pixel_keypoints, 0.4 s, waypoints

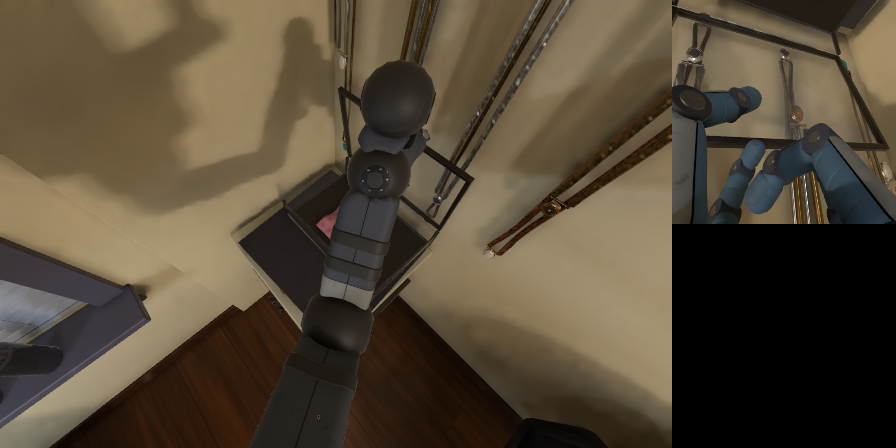R 103 -131 510, 17 -4 98, -36 -93 2, 55, tips 0 -35 147, -21 0 94, 0 36 147, -35 0 147. Base. Camera 753, 0 -49 -87

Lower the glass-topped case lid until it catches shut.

R570340491567409494562346493t500500500i500500500m500500500r500500500 B500500500
